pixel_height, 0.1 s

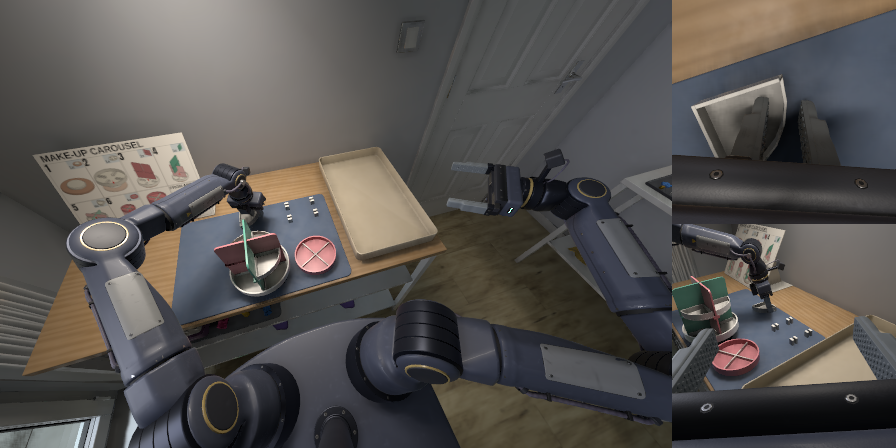R 278 365 384, -93 13 35, 34 -6 94, 110. L -301 659 534, 2 98 21, 100 0 -10, 24. Base. Camera 688, 0 81 59, 100 0 0

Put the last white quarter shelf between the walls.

R455183323500500500500 L256212030500499500476 B500500500
